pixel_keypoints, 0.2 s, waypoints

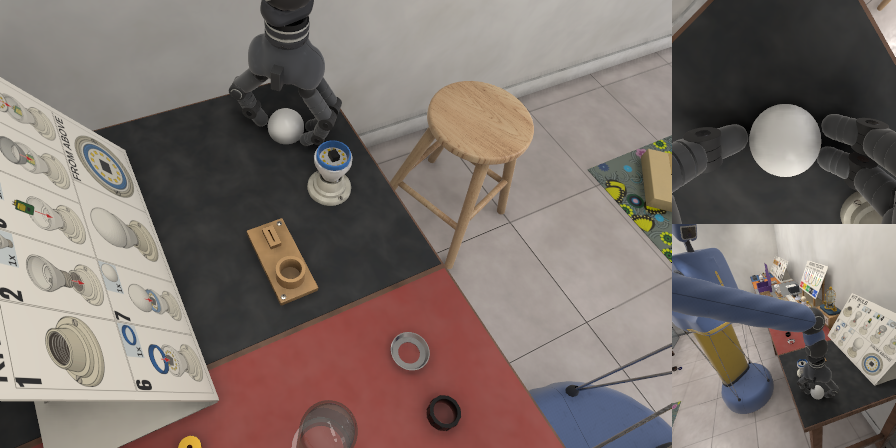R -83 -161 868, -9 54 84, 96 27 -7, 60, tips 0 -42 167, 15 40 169, -15 40 169. Camera 664, 9 -54 -84

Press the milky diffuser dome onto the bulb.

R450266499428345499469361499t500505494i500495492m500495492
